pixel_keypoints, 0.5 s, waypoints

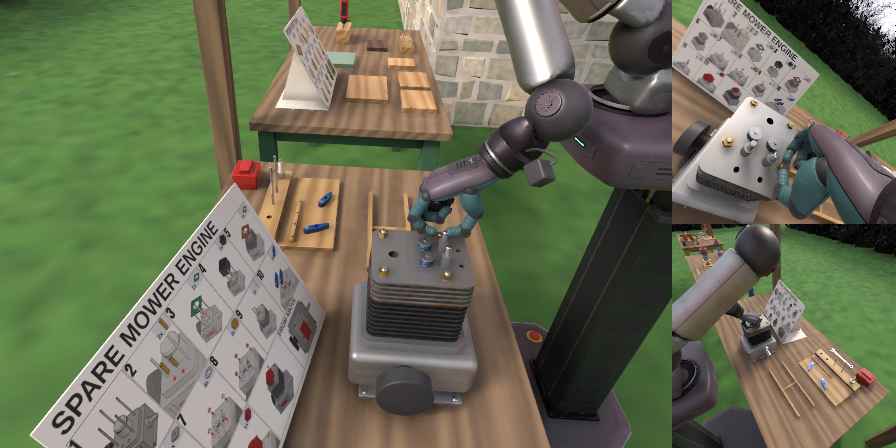R 158 20 680, -3 81 58, -98 -13 14, 2, tips 17 34 106, 18 59 108, 6 44 74, -10 41 66, -21 39 59. Base. Camera 628, 3 -81 -59

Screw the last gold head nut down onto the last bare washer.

R618417496608524492599515505t501509495i502491496m500500495r500500494l501500496 B500500500
